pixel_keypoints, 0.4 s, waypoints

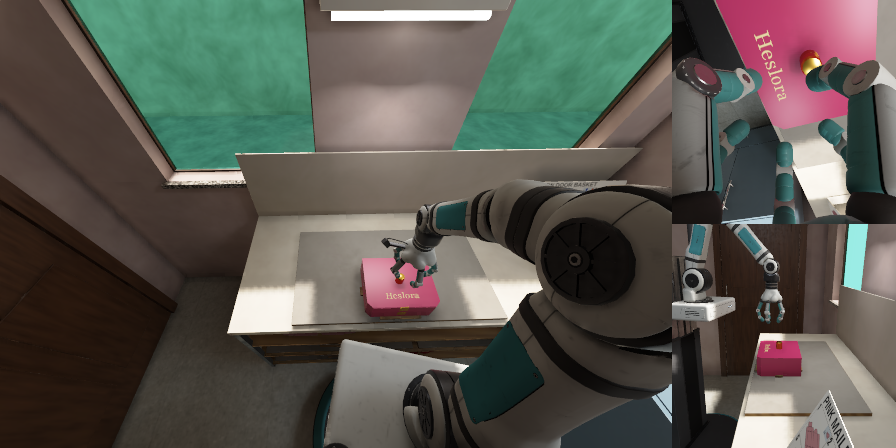R 243 154 739, 0 66 75, 94 -26 23, 69, tips 0 -43 146, 41 -14 146, 25 34 146, -25 35 147, -41 -13 146. Base. Camera 921, 0 -66 -75

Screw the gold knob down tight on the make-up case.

done
